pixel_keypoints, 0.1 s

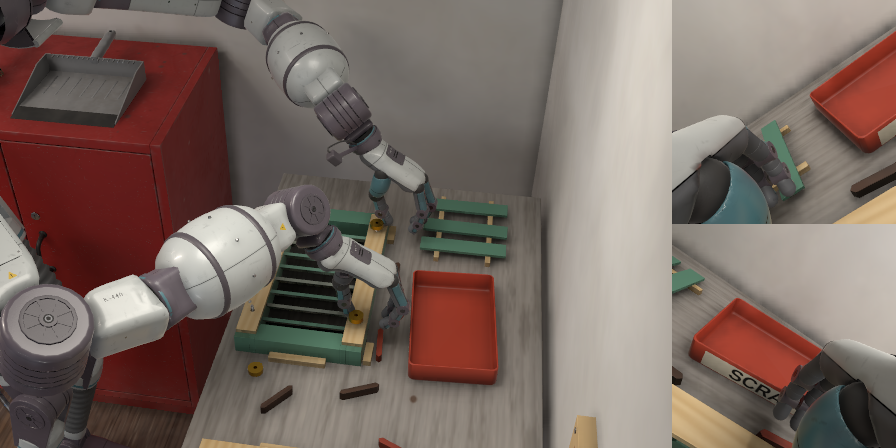R 56 155 1564, 0 79 62, 98 11 -14, 45, tips 31 24 154, 33 90 155, 9 89 155. L 123 -9 1768, 0 78 62, -98 -11 14, 31, tips 21 -38 151, 34 -89 155, 9 -89 154. Base. Camera 1167, -1 -78 -63

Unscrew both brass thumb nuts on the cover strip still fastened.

R522555498502629498541636497t490496500 L556419499538492500569497499t497512501i500499500
